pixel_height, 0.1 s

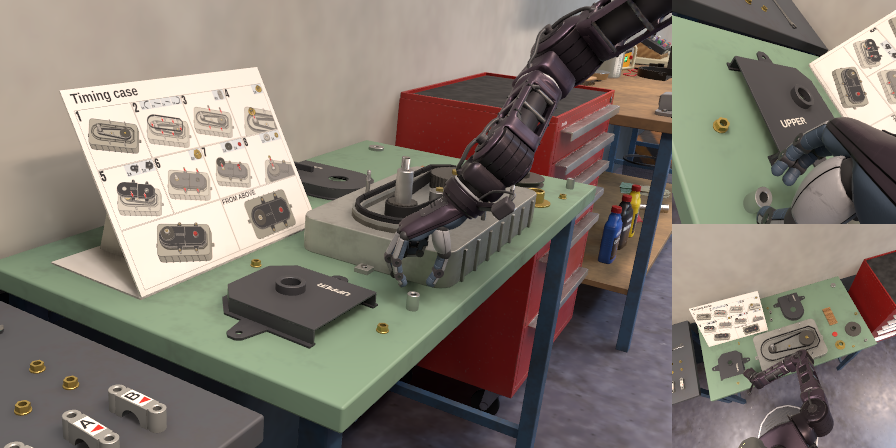R 140 408 954, 0 100 0, -100 0 3, 26, tips 13 21 104, 20 60 105, 5 60 105, -8 34 55, -18 32 50. Base. Camera 455, 2 33 94, 100 -7 0

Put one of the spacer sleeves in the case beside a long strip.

R416279045500500500504t500497500i500501500m500501500r500500501l500500501 B500500500
